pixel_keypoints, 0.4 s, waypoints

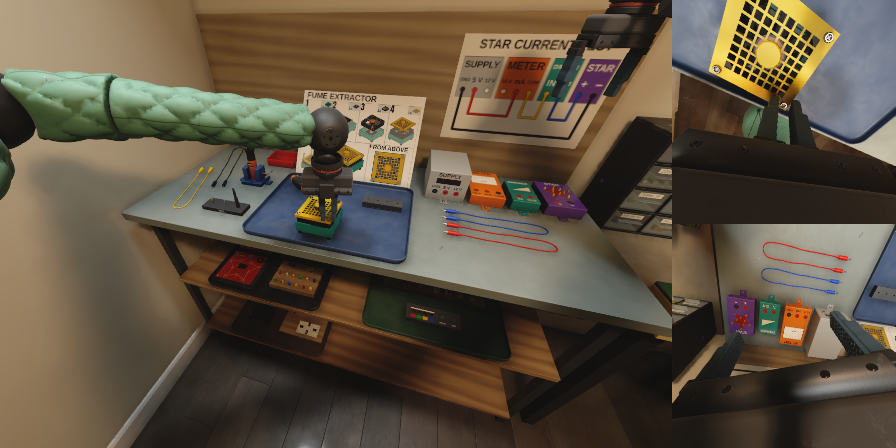R 513 -274 527, 0 78 62, -99 7 -8, 110. L -19 -21 638, 0 78 62, 100 2 -2, 15. Camera 1260, 0 -78 -62

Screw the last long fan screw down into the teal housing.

R788188500775299500718301500 L491421502495481518487491484
